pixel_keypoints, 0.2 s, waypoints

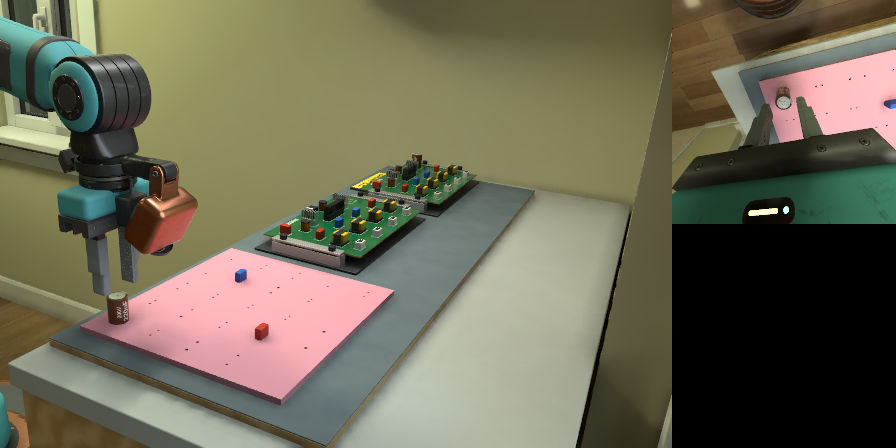R -270 66 766, -5 94 33, 45 -28 85, 35. Camera 409, 5 -94 -33

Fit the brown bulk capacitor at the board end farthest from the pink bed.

R274451505
